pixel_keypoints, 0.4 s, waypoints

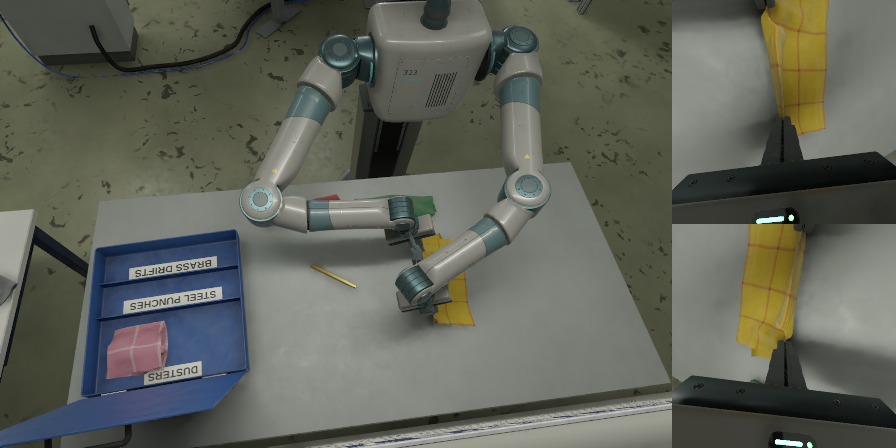R 251 71 1244, 36 38 85, -93 26 27, 2. L 272 237 1160, 36 38 85, 92 -27 -27, 2. Base. Camera 2045, 4 -45 -89

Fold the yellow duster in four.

R567516512579535511575537509 L582613510593626509588627507 B500500500
